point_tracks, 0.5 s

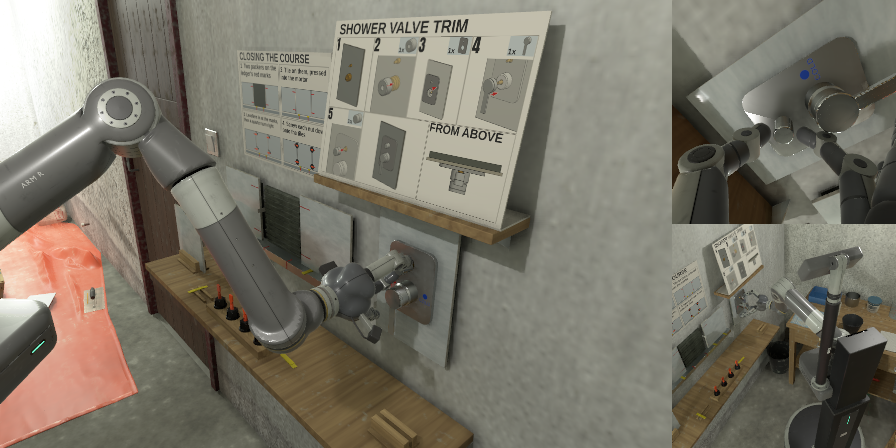R 119 93 900, 75 -23 62, -38 62 69, 29, tips 0 -28 176, 30 122 159, 0 25 178, -30 122 159. Base. Camera 749, 0 -93 -37
0: (350.6, 289.4, 0.826)
1: (401.0, 262.9, 0.883)
2: (389.3, 276.5, 0.917)
3: (0.000, -0.028, 0.176)
4: (0.030, 0.122, 0.159)
5: (0.000, 0.025, 0.178)
6: (-0.030, 0.122, 0.159)
base: (0.000, 0.000, 0.000)

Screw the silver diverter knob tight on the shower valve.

0: (350.3, 289.7, 0.825)
1: (400.0, 264.7, 0.885)
2: (390.5, 275.7, 0.913)
3: (0.000, -0.023, 0.176)
4: (0.030, 0.125, 0.157)
5: (0.000, 0.020, 0.178)
6: (-0.030, 0.125, 0.157)
